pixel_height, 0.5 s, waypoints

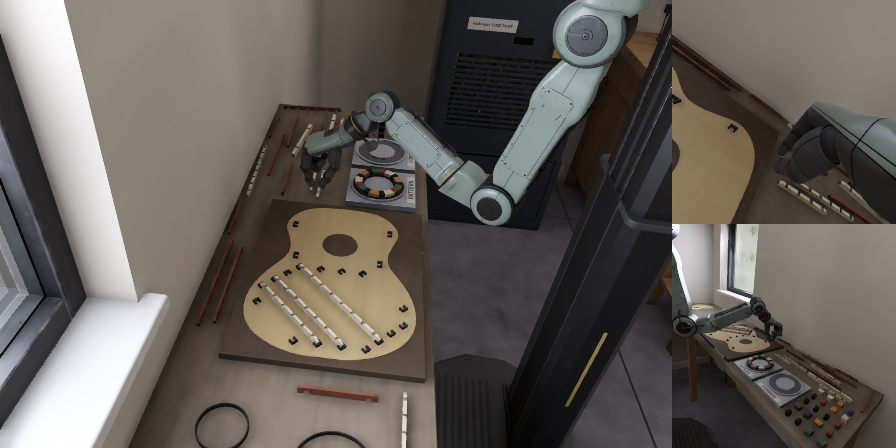R -9 776 1171, -11 99 0, -99 -11 9, 0, tips 19 43 149, 21 69 150, 8 53 90, -13 49 80. Base. Camera 865, 3 61 79, 100 -5 0

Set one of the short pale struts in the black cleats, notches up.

R321167064501516501500t500500501i500500500m500500500r500500500
